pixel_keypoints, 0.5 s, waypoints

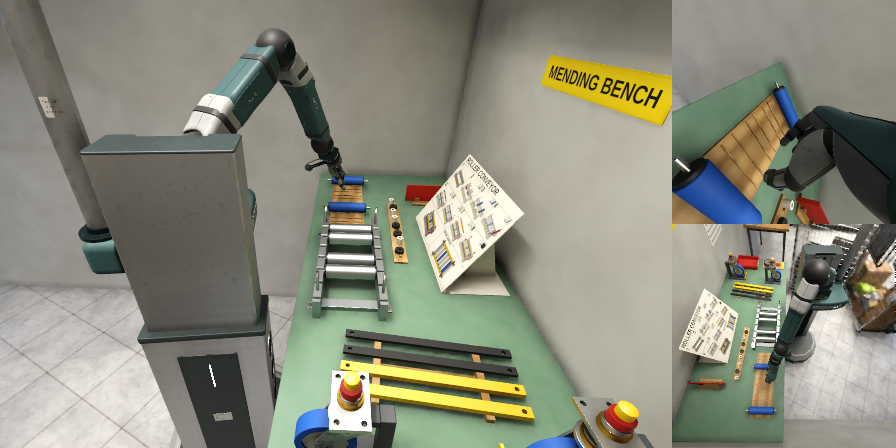R 27 -159 1340, 41 80 44, 4 -49 87, 27, tips 15 17 124, 16 76 125, 6 43 74. Base. Camera 654, 2 -86 -52

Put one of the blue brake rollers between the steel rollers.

R491386568504425579504415579t500500500i500499500m500501499 B500500500
